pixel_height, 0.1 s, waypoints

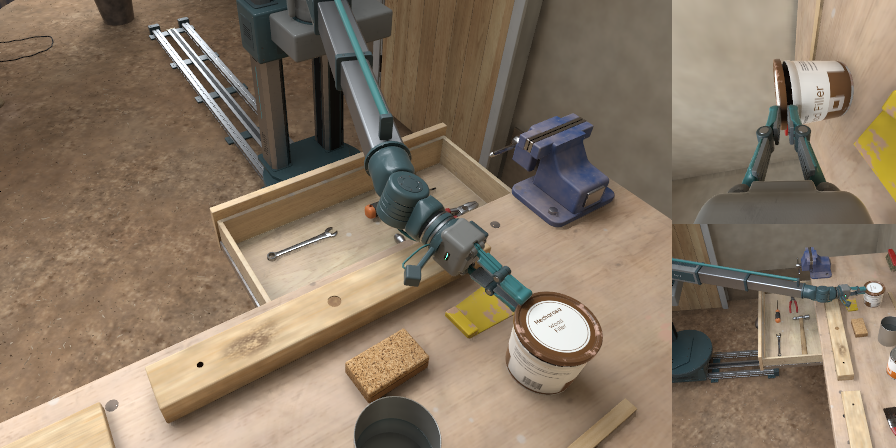R 251 616 475, 66 16 -73, -11 99 12, 9. Camera 879, -1 70 71, 100 1 0

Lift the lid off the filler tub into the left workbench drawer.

R515285280500500499492
